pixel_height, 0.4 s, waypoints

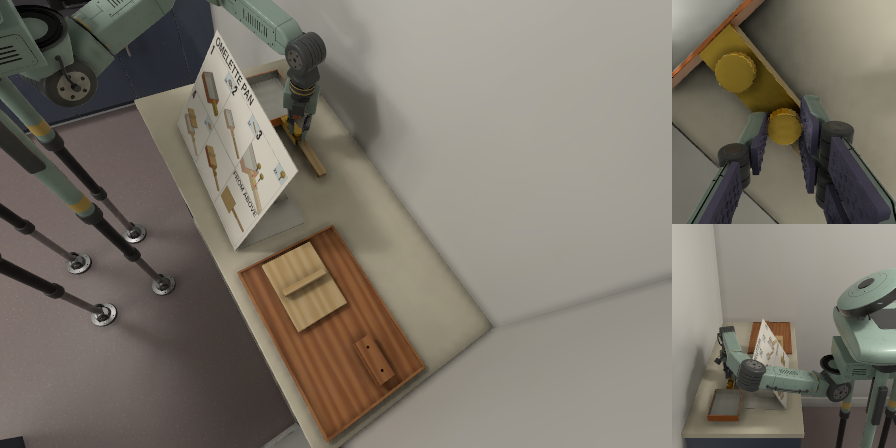R 23 768 667, 0 100 0, 99 0 -13, 23. Base. Camera 824, 15 89 44, 99 -17 0

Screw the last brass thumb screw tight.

R297128056500589500495 B500500500
